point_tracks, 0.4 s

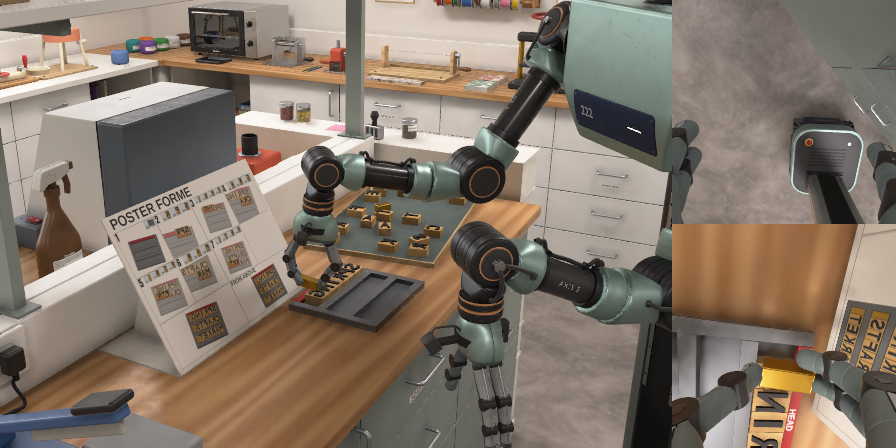R -52 108 1644, -11 91 41, -95 -22 23, 31, tips 0 -25 146, 12 18 145, -12 28 147. L 192 257 1150, 0 93 36, -29 -34 89, 126, tips 0 75 145, 12 -74 147, -12 -74 147. Base. Camera 760, 0 -93 -36
0: (315.1, 222.4, 1.595)
1: (321.1, 280.1, 1.638)
2: (297.1, 274.1, 1.650)
3: (0.000, -0.025, 0.146)
4: (0.012, 0.018, 0.145)
5: (-0.012, 0.028, 0.147)
10: (477.8, 331.1, 1.107)
11: (450.8, 380.7, 1.215)
12: (496.9, 437.6, 1.085)
13: (0.000, 0.075, 0.145)
14: (0.012, -0.074, 0.147)
15: (-0.012, -0.074, 0.147)
base: (0.000, 0.000, 0.000)

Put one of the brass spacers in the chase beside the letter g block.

0: (314.5, 223.0, 1.592)
1: (317.2, 279.8, 1.637)
2: (300.1, 275.6, 1.645)
3: (0.000, -0.017, 0.144)
5: (-0.012, 0.017, 0.144)
10: (477.2, 333.3, 1.105)
11: (450.3, 382.6, 1.213)
12: (496.4, 440.1, 1.082)
base: (0.001, 0.001, 0.001)
